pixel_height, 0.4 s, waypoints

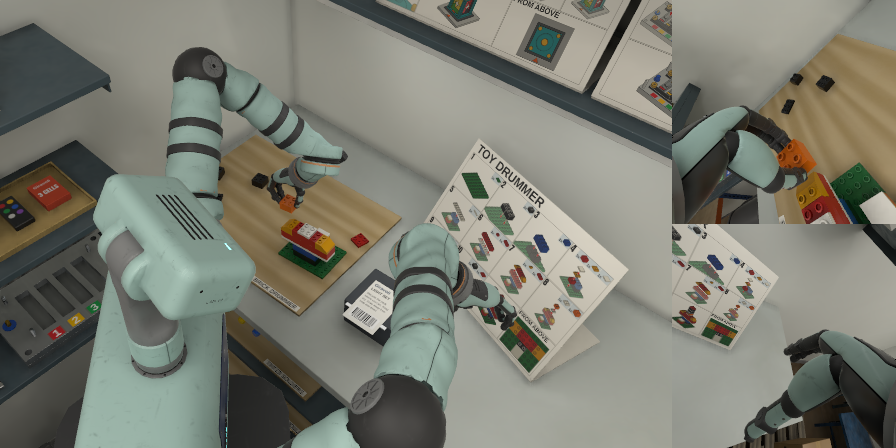R 215 815 564, 0 100 0, 100 0 9, 81, tips 13 -10 103, 18 89 104, 3 90 105. L -95 999 1014, 0 100 0, 85 0 -53, 26, tips 13 -19 104, 17 -57 105, 4 -58 105. Base. Camera 1140, 1 73 69, 100 -1 0

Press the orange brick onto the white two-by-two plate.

R470321326 L306219135499506501485t502477493i500515495m500508498 B500500500
